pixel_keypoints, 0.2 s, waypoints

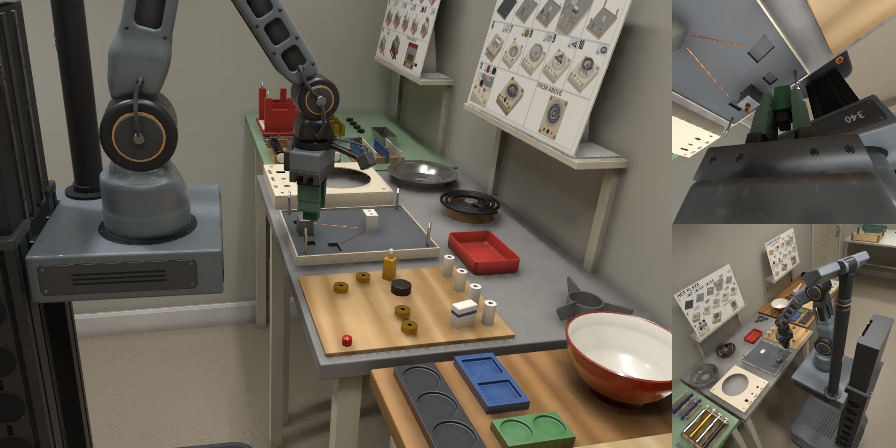R -43 -38 1064, -4 92 39, -27 36 -89, 19. Base. Camera 501, 5 -92 -40

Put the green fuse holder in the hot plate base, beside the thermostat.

R474360532472453524471458540 B500500500
